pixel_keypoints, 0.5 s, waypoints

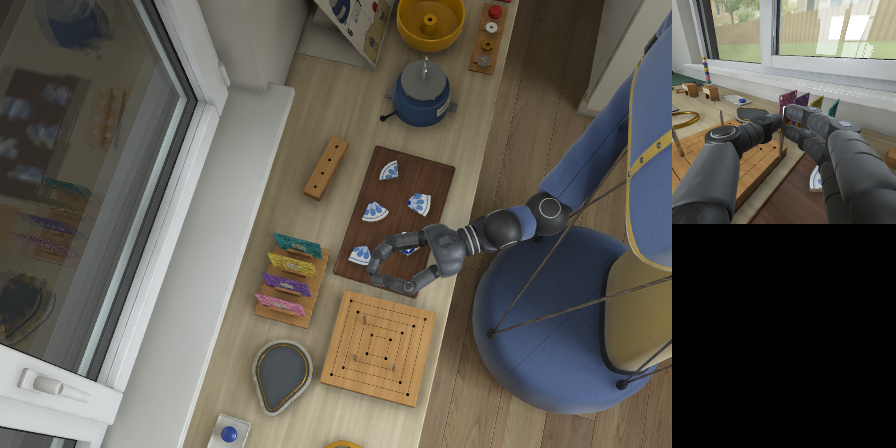R 86 97 1555, -94 33 0, -31 -89 32, 1, tips 0 -13 176, 15 11 178, -15 10 178. Camera 1625, -5 -33 -94

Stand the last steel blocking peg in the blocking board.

R625611486571651485569641484t500510496i500493497m500491496
